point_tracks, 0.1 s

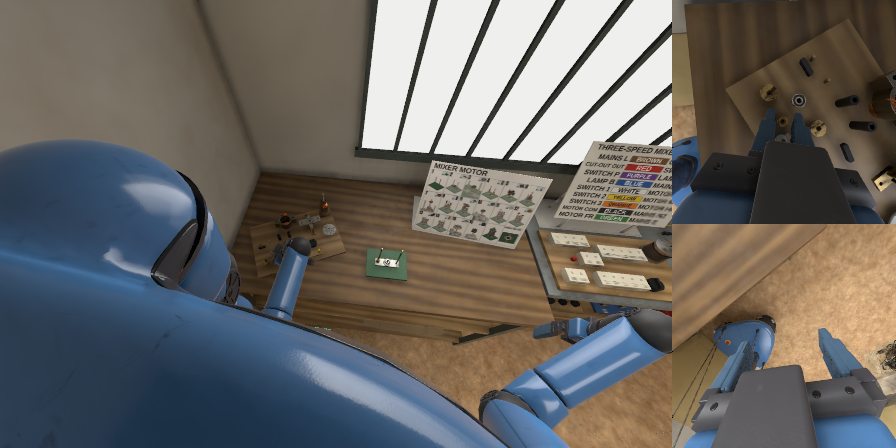R 592 318 650, 0 53 85, 87 42 -27, 94. L -229 135 961, -50 26 82, 40 -77 49, 25. Base. Head 30 58. Camera 921, 0 -53 -85
0: (599.9, 336.5, 0.549)
1: (535.2, 331.2, 0.666)
2: (582.8, 355.0, 0.635)
10: (287.1, 252.5, 0.862)
11: (279.6, 252.6, 0.972)
12: (273.6, 262.3, 0.950)
base: (0.000, 0.000, 0.000)
head: (0.523, 1.012)

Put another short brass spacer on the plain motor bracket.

10: (287.1, 252.5, 0.862)
11: (278.0, 255.2, 0.966)
12: (275.3, 259.6, 0.956)
